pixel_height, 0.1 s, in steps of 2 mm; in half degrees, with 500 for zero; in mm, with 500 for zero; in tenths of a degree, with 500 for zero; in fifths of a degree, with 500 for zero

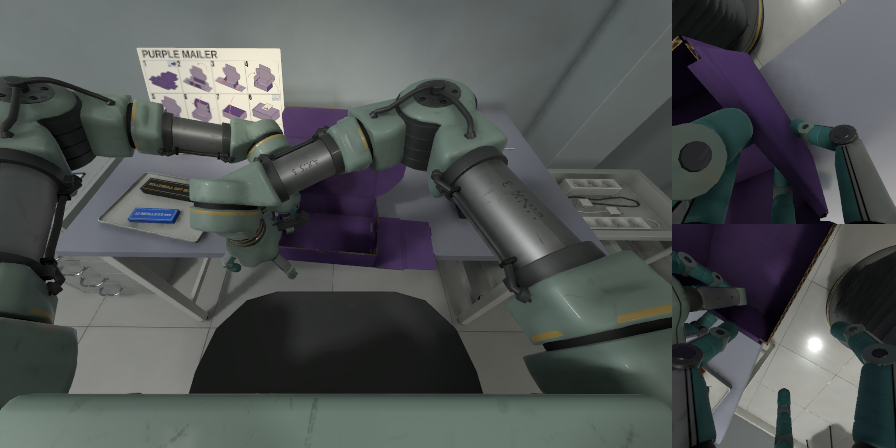R -145 461 262, -4 97 25, -11 24 -96, 115, tips 0 -65 147, 57 33 147, -57 33 147. L -127 513 382, 0 100 0, -100 0 9, 4, tips 0 16 145, 8 -5 142, -2 -4 144. Base. Head 0 53. Camera 1290, 0 80 60, 100 0 0

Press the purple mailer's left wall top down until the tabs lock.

R268257408500500500499t500500500i500500500m500500500 L285224388500500500498t500483491i485508490m518513485 B500500500
